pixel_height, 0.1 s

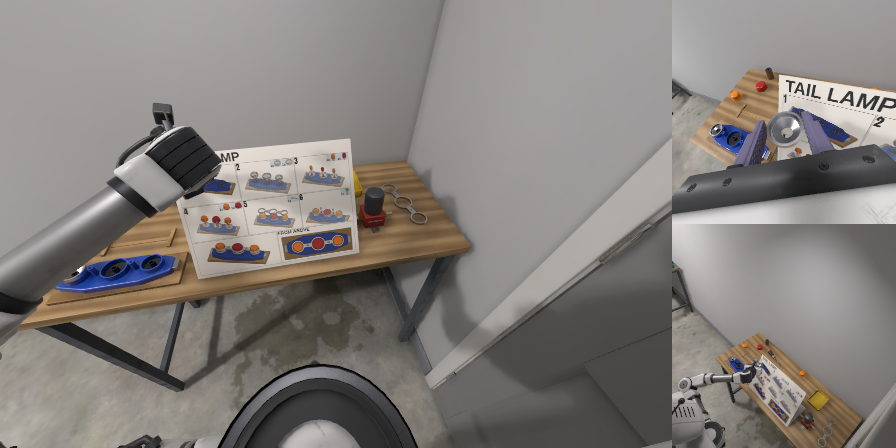R -320 285 411, -58 54 61, 72 0 69, 49. Base. Camera 539, 0 71 70, 100 0 0

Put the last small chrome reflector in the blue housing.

R157194226500498500494 B500500500
